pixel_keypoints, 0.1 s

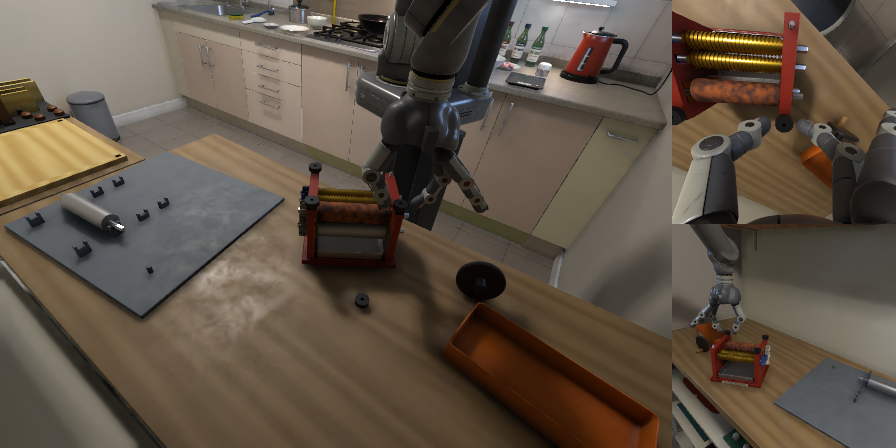R 115 -45 553, -7 76 65, 100 4 6, 34, tips 0 -30 176, 30 125 157, 0 28 178, -30 125 156. Base. Camera 480, 7 -76 -65

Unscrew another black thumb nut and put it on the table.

R581363500548453516582467483t500500500i500500500m500499500r500500500 B500500500
